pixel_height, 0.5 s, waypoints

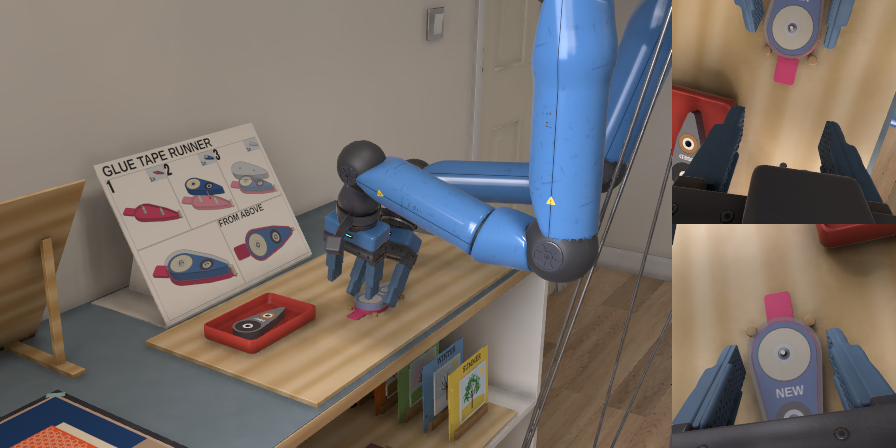R 60 606 1426, -35 80 -49, -81 0 58, 68. L 25 545 1338, -5 95 30, 81 22 -54, 64. Base. Camera 640, 0 32 95, 100 1 0

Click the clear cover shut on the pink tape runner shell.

R372283051501500500508 L352280095500500500500 B500500500
